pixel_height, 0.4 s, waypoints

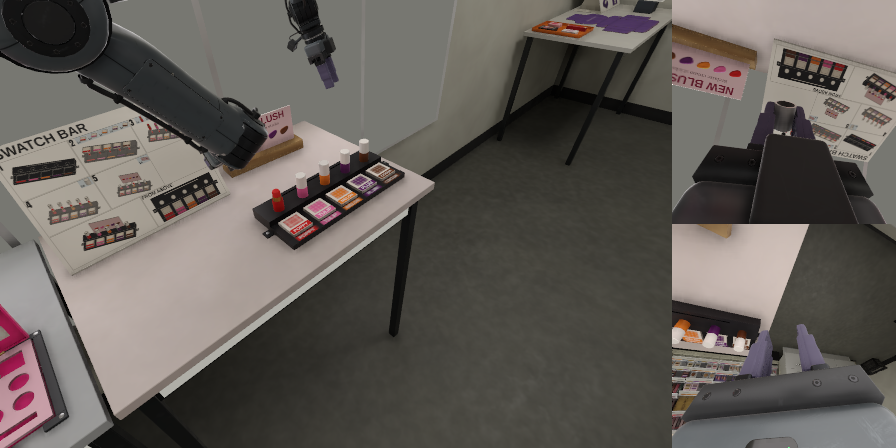R -31 395 1100, 33 94 -9, 29 0 96, 36. L -294 417 696, -53 62 57, -70 5 -71, 27. Base. Camera 598, -3 67 74, 100 4 0

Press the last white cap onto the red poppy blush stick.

R330080203 L262161170523555520473 B500500500
